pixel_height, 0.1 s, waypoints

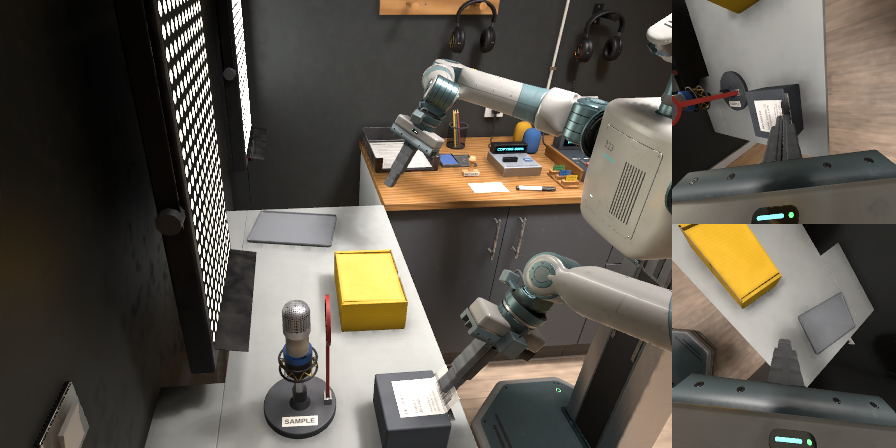R 151 542 1144, -42 91 -4, -69 -29 66, 0. L 201 652 565, -52 85 -5, 85 53 9, 0. Base. Camera 754, 0 51 86, 100 -1 0

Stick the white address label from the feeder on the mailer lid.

R389181212500500499501 L460372128500499500499 B500501500
